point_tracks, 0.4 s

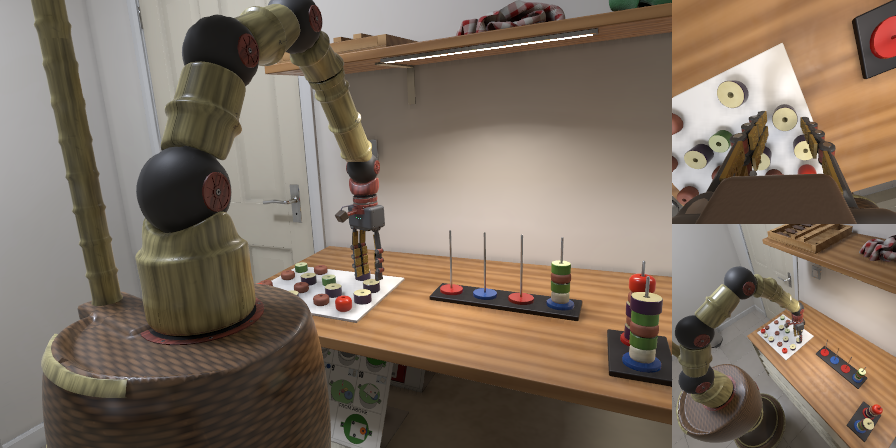R 91 124 1258, 8 97 23, 63 13 -77, 54. Base. Camera 482, -8 -97 -23
0: (366.0, 226.0, 1.230)
1: (359.8, 266.5, 1.286)
2: (378.5, 272.2, 1.229)
base: (0.000, 0.000, 0.000)

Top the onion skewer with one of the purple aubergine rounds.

0: (366.8, 226.0, 1.229)
1: (360.5, 266.4, 1.285)
2: (379.3, 272.1, 1.229)
